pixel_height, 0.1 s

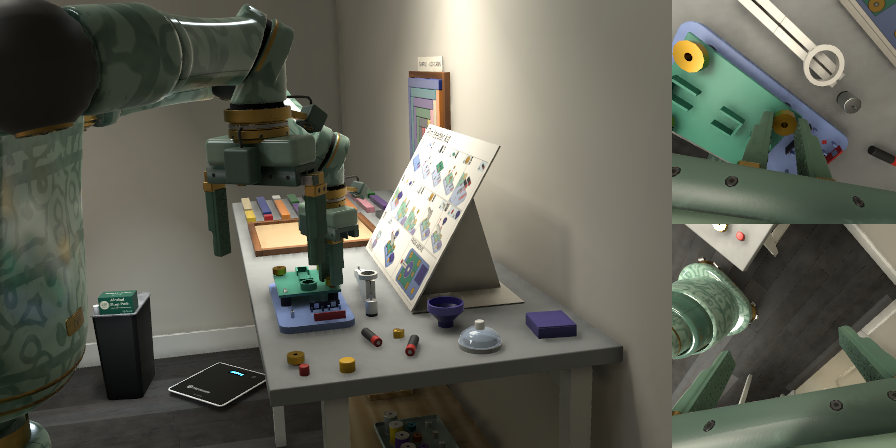R -85 197 763, 0 100 0, 89 0 -46, 110. L -28 356 1171, 0 100 0, 57 0 -82, 23. Base. Camera 414, -1 22 97, 100 5 0

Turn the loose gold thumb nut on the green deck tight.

R267247216 L330276056500555500477 B500500500
